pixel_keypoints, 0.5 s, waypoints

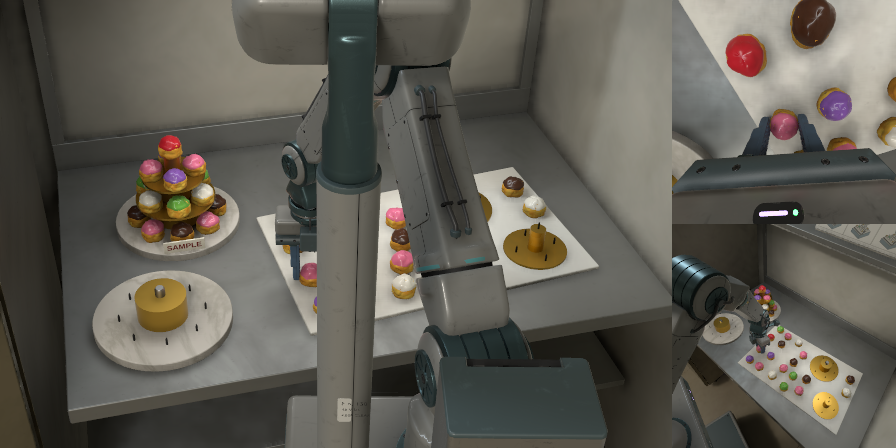R -41 78 1613, -1 79 61, 100 1 0, 37. Camera 1068, 1 -79 -61

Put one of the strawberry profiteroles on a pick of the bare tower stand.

R474483500460569500489569500
